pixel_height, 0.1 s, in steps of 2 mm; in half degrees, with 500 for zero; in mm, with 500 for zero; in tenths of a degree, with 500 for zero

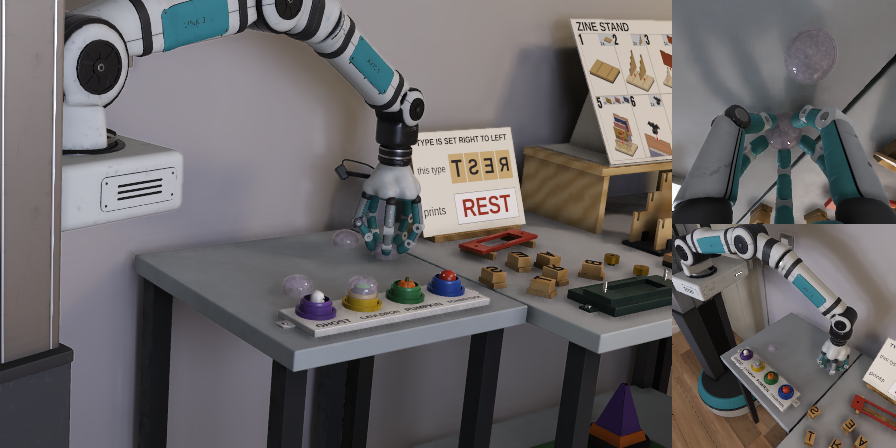R 136 554 1942, 0 100 0, 97 0 26, 37, tips 0 -27 146, 26 -9 146, 16 21 146, -15 21 146, -26 -9 146. Base. Camera 1427, 2 26 97, 100 -8 0

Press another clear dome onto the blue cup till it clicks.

R386240439500500500485t500515493i479507489m488483489r512482489l520507489 B500500500
